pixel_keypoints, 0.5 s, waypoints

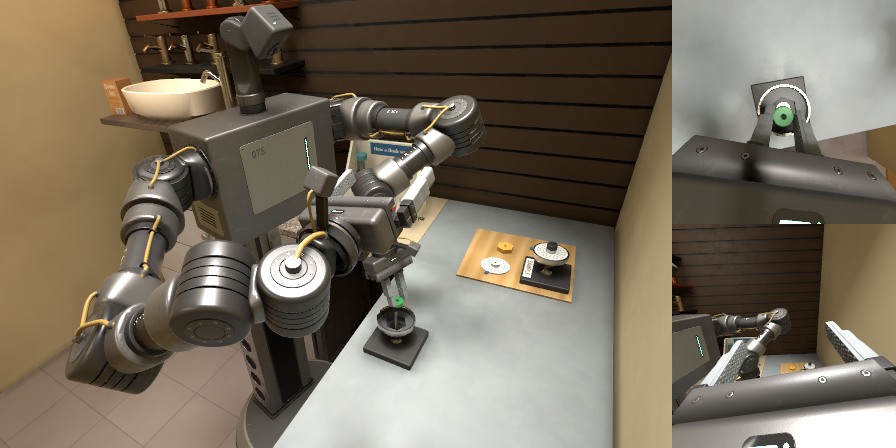R 64 -60 522, 51 -61 61, 79 6 -61, 110. L 150 180 953, 28 93 23, -81 36 -47, 27. Base. Camera 803, -9 -86 -50

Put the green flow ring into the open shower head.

R503515502509432501593430502 L547548502553620504565609500 B500500500
